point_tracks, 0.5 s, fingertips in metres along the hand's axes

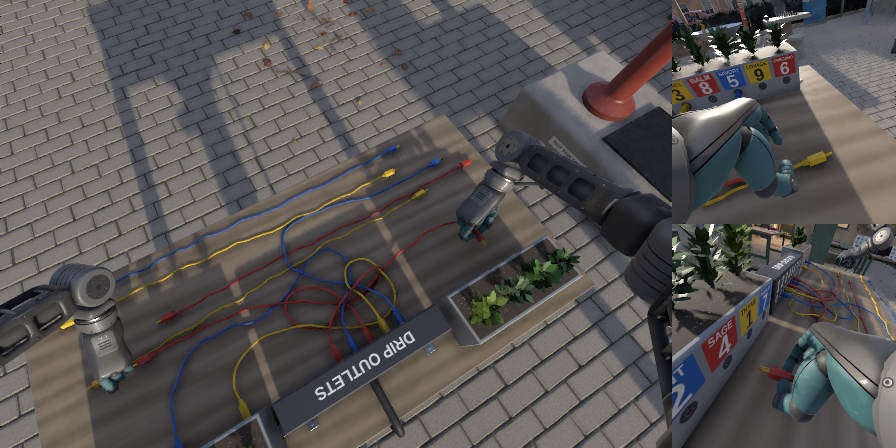R 341 30 801, 19 66 72, -87 45 -19, 3, tips 17 33 106, 18 58 107, 6 44 63, -10 43 56. L -472 304 682, -33 57 75, -53 -77 35, 15, tips 17 -26 106, 17 -68 108, 6 -44 74, -10 -40 66. Base. Camera 793, 0 -40 -92
0: (480.1, 200.4, 0.714)
1: (477.1, 233.1, 0.803)
2: (469.7, 237.3, 0.799)
3 thumb: (0.017, 0.033, 0.106)
4 index: (0.018, 0.058, 0.107)
5 middle: (0.006, 0.044, 0.063)
6 ring: (-0.010, 0.043, 0.056)
10: (97.3, 352.4, 0.591)
11: (107.5, 360.2, 0.688)
12: (112.2, 375.6, 0.676)
13 thumb: (0.017, -0.026, 0.106)
14 index: (0.017, -0.068, 0.108)
15 middle: (0.006, -0.044, 0.074)
16 ring: (-0.010, -0.040, 0.066)
base: (0.000, 0.000, 0.000)

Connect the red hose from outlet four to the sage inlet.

0: (484.6, 209.4, 0.716)
1: (479.9, 241.3, 0.805)
2: (473.5, 245.0, 0.801)
3 thumb: (0.019, 0.040, 0.102)
4 index: (0.020, 0.052, 0.104)
10: (97.3, 352.2, 0.591)
11: (107.4, 360.0, 0.688)
12: (112.1, 375.4, 0.676)
14 index: (0.017, -0.067, 0.108)
15 middle: (0.006, -0.044, 0.073)
